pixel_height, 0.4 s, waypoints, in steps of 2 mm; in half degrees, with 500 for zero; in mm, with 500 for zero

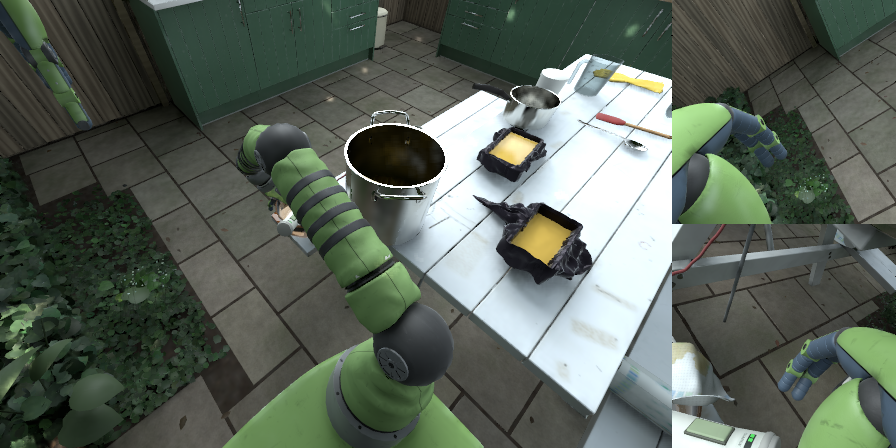R -182 822 707, -12 99 10, 94 15 -32, 100, tips 15 -17 143, 23 99 143, 6 98 144. L -336 192 357, 0 100 0, 66 0 -75, 118, tips 15 27 141, 23 -110 144, 6 -110 144. Camera 1089, 0 78 63, 100 0 0

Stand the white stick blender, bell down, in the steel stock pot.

R283232070499500500501t500500500i500500500m500500500 L066096448500500500500
